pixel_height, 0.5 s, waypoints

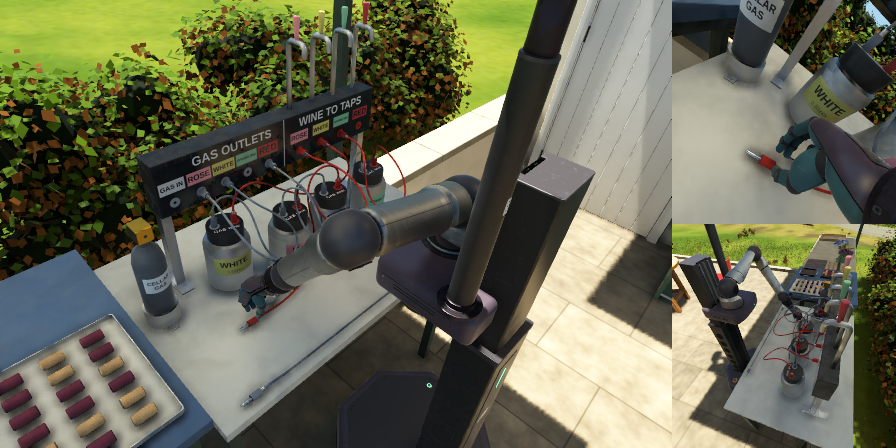R -171 945 806, -4 100 -4, -70 0 72, 20, tips 15 29 124, 24 65 125, 6 64 125, -10 40 66, -22 39 60. Base. Camera 993, 3 62 78, 100 -5 0

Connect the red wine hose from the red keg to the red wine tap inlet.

R254318013500499500501t500500500i500500500m500500500r500500500l500500500
